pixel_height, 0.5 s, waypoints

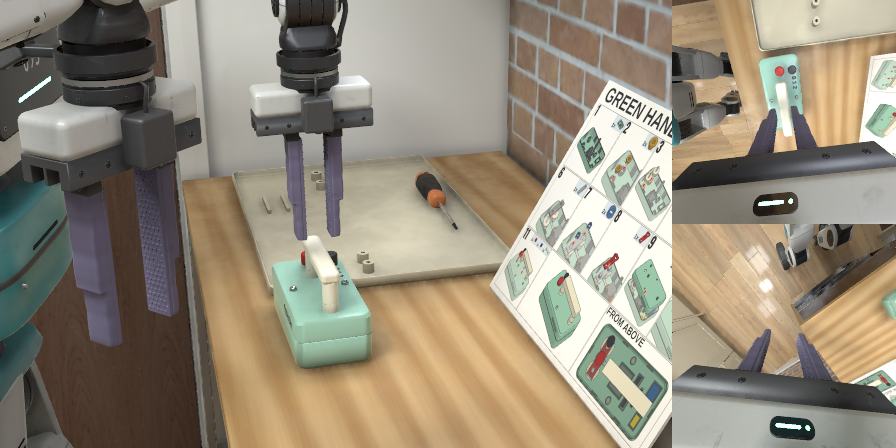R -163 338 711, 0 100 0, 57 0 82, 49. L -37 431 1121, 0 100 0, 98 0 21, 27. Base. Camera 574, -1 36 93, 100 3 0

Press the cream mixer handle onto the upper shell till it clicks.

R133311236501500499500 L284163195499501501553 B500500500
